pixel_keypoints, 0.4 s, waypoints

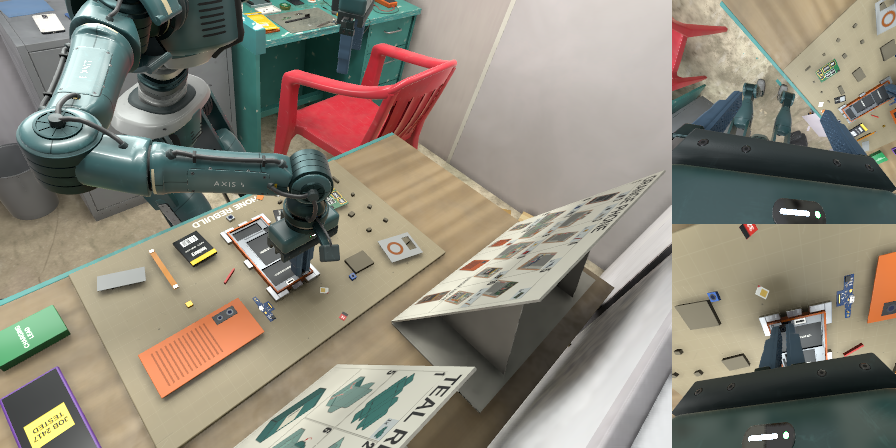R -63 75 716, -12 68 72, -75 41 -51, 8. L 28 -338 798, -12 68 72, -24 68 -69, 110. Base. Camera 614, 12 -68 -72

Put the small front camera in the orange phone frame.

R467495504467559500459567506 L523149500 B499500500
